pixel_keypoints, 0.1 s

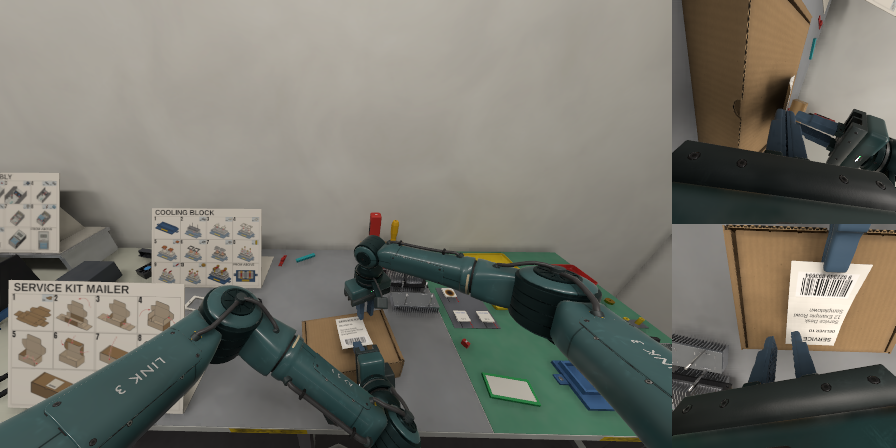R 81 243 617, 1 87 50, -91 21 -36, 20. L 53 297 535, -15 -9 98, -7 -99 -10, 0. Base. Camera 645, 0 -86 -50

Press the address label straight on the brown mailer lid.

R517594512521636511509644511 L537756510521690508521697507 B500500500
